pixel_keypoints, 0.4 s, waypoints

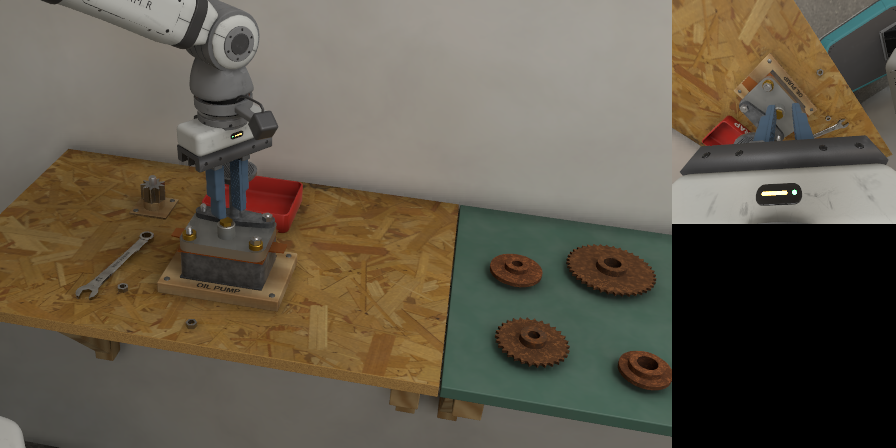R -138 -26 1043, -3 85 53, -73 34 -59, 22. Camera 685, 6 -84 -53

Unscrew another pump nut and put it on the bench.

R418344501434473489402468513
